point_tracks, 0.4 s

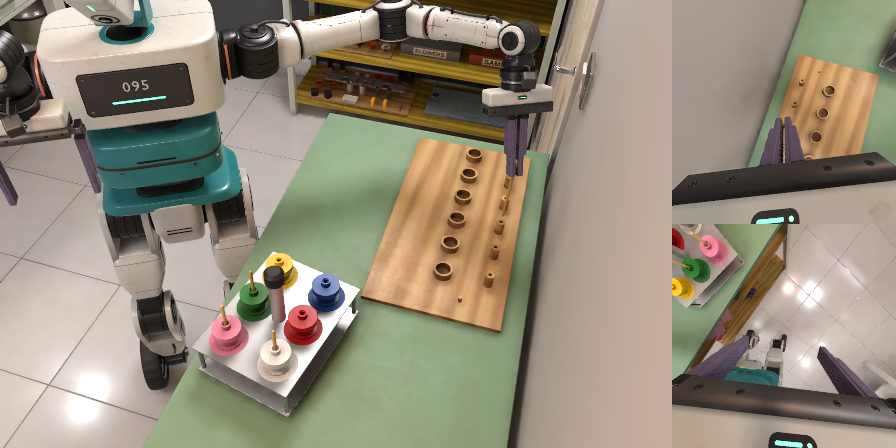R -484 -58 1094, 1 70 72, -98 16 -14, 128. L 365 -111 1302, 7 93 37, -99 11 -9, 5. Base. Camera 1055, -1 -70 -72
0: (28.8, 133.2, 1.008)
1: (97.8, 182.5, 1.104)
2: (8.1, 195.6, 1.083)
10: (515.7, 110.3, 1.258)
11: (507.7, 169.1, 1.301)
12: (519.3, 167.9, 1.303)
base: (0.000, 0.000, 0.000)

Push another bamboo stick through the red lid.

0: (28.8, 133.2, 1.008)
1: (97.8, 182.6, 1.104)
2: (8.1, 195.6, 1.083)
10: (513.5, 84.4, 1.175)
11: (505.1, 148.0, 1.219)
12: (515.3, 147.3, 1.220)
